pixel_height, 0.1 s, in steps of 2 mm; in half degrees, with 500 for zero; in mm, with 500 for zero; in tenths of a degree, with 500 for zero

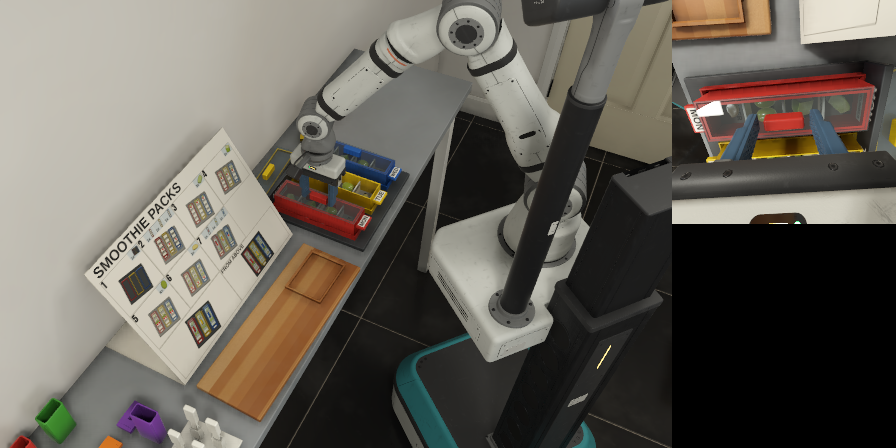R -40 1077 1024, 0 100 0, -89 0 45, 57. Base. Camera 2003, 0 75 66, 100 0 0

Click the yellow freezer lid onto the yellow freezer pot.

R315186474500504500500 B500500500
